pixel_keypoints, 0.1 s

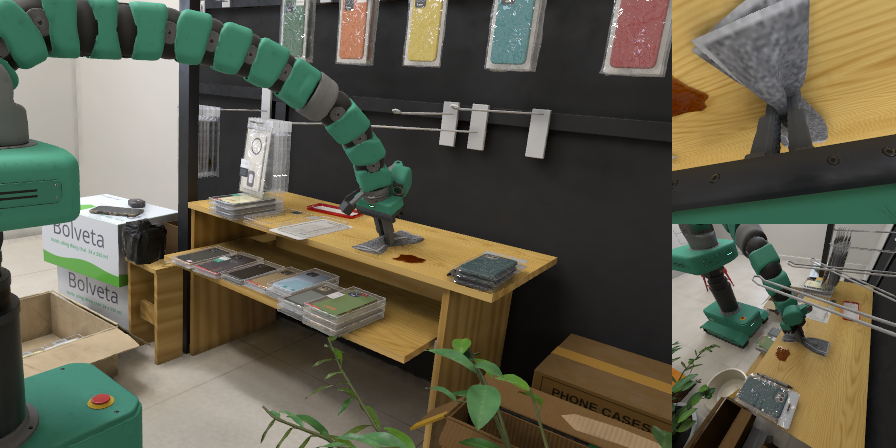R 122 34 1296, 23 82 52, -70 -23 68, 9. Camera 854, 8 -97 -24

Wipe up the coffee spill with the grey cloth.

R540459500553524501546521498
